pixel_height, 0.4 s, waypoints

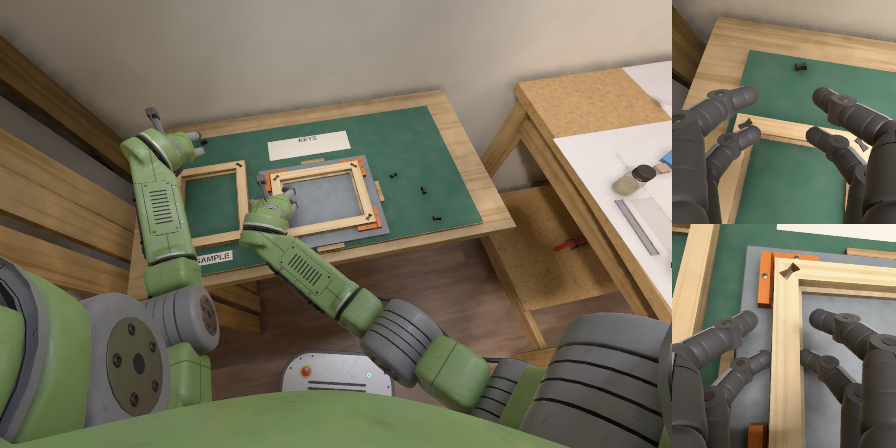R -157 690 439, -8 68 73, 97 -12 23, 39, tips 18 -27 147, 18 28 147, -18 19 147, -18 -18 147. L -391 597 535, -25 68 69, 94 0 35, 41, tips 18 29 146, 18 -27 146, -18 -27 146, -18 27 146. Base. Head 3 62. Camera 741, 0 88 47, 100 0 0

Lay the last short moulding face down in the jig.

R275198055500500500508t500495500i500505500m500504500r500495500 L180147144500500500502t500500500i500498501m500498501r500502501 B500500500
